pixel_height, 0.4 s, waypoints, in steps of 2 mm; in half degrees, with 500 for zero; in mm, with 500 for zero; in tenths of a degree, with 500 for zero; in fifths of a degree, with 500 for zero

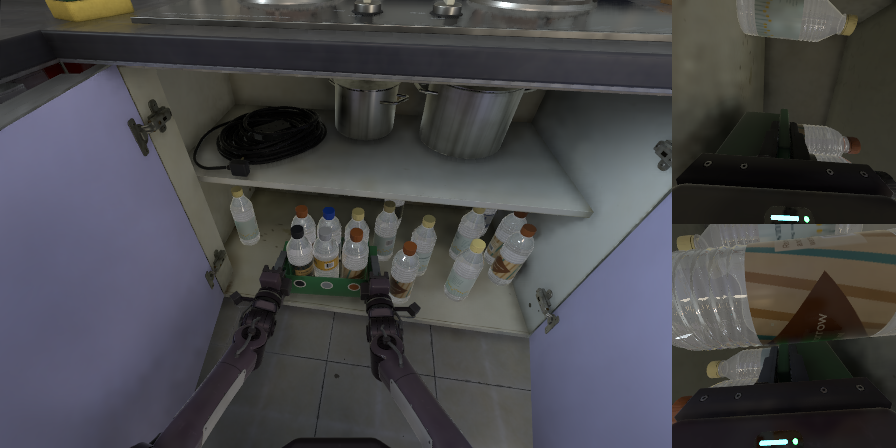R 108 667 533, -1 1 100, 0 100 -1, 14. L -148 668 551, 16 1 99, 0 -100 1, 14. Base. Head 0 44. Camera 872, 0 70 72, 100 0 0

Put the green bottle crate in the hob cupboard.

R373262093502500500486 L285257093502500500486 B500500500 E500500
